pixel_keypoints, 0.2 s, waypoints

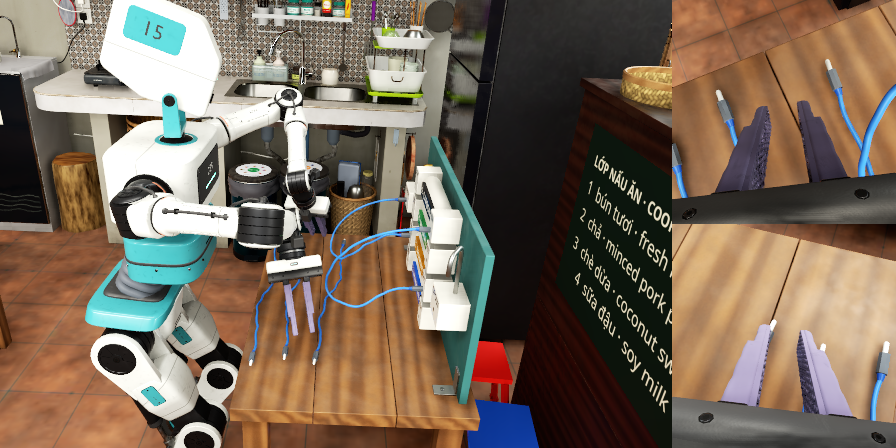R -76 245 1331, 16 97 -17, -98 14 -12, 28. L -56 22 1807, 19 54 82, 95 9 -28, 28. Base. Camera 885, 4 -90 -44

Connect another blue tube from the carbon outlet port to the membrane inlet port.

R471580505485655503462656507 L488484508500515511486513509 B500500500
